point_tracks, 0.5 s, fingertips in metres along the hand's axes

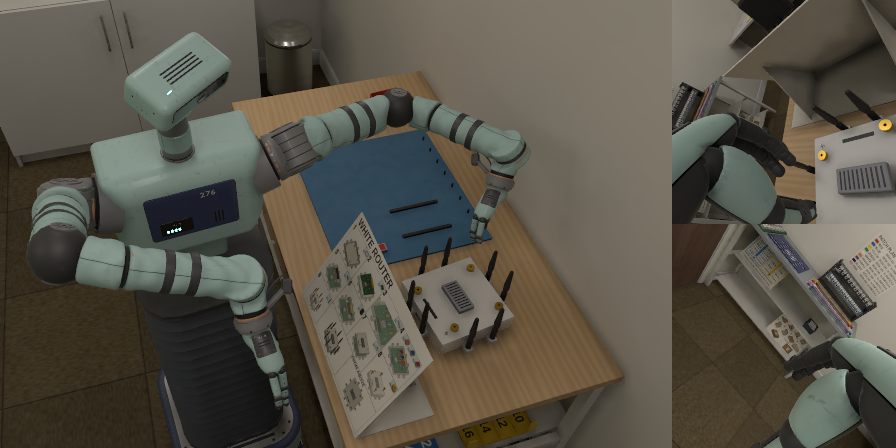R -111 275 1169, -2 67 74, 38 69 -61, 81, tips 13 -10 103, 18 89 104, 3 90 105. L 340 17 1540, 6 71 70, 50 -63 59, 33, tips 12 -17 104, 18 -62 106, 3 -62 105. Base. Camera 1405, 2 -67 -74
0: (269.4, 341.4, 1.080)
1: (264.1, 354.3, 1.200)
2: (282.3, 401.6, 1.139)
3 thumb: (0.013, -0.010, 0.103)
4 index: (0.018, 0.089, 0.104)
5 middle: (0.003, 0.090, 0.105)
10: (485.1, 192.5, 1.456)
11: (483.8, 223.2, 1.556)
12: (475.6, 237.5, 1.525)
13 thumb: (0.012, -0.017, 0.104)
14 index: (0.018, -0.062, 0.106)
15 middle: (0.003, -0.062, 0.105)
base: (0.000, 0.000, 0.000)

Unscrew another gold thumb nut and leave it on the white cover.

0: (269.7, 341.5, 1.080)
1: (264.3, 354.4, 1.200)
2: (282.4, 401.7, 1.139)
10: (483.0, 201.5, 1.549)
11: (483.5, 231.2, 1.646)
12: (472.3, 243.3, 1.618)
15 middle: (0.003, -0.063, 0.105)
